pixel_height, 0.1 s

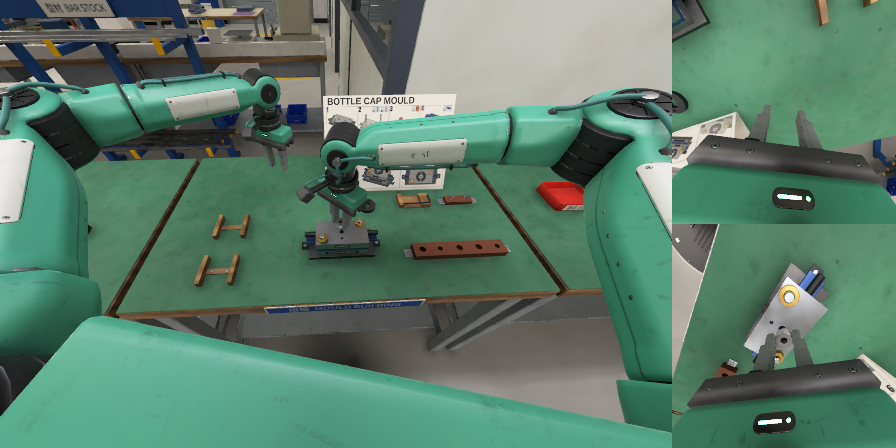R 12 436 375, 0 100 0, -74 0 67, 25. L -175 408 577, 0 100 0, -89 0 46, 37. Camera 543, 0 77 64, 100 0 0

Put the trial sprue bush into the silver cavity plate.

R341220107500500500476 L278163137500500500500
